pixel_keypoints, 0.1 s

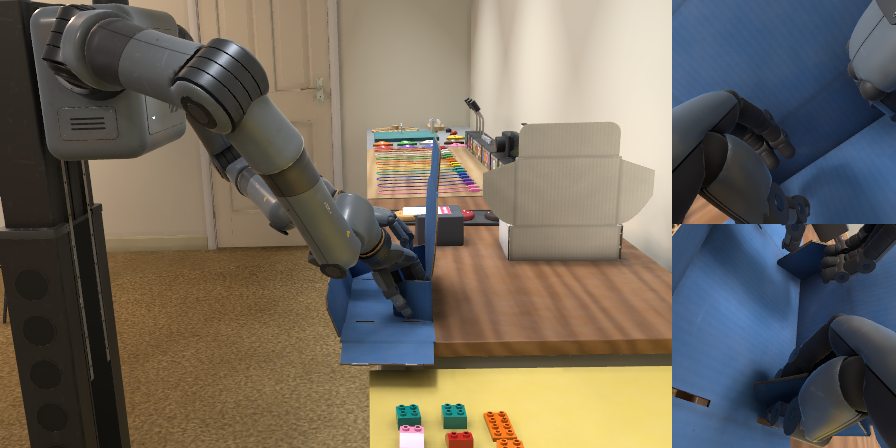R 127 149 1210, 40 91 8, 42 -26 87, 0, tips 16 36 123, 24 50 123, 6 51 123, -13 52 119. L 106 70 1336, 38 90 23, -93 35 14, 36, tips 17 -20 123, 26 -72 124, 6 -73 124, -15 -75 121. Base. Camera 1247, -4 -97 -25

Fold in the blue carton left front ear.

R545547501569643500572637500t504515496i500495498m500498499r500502501 L532477508540567508569550507t500501500i500498501m500498500r500500500 B500500500
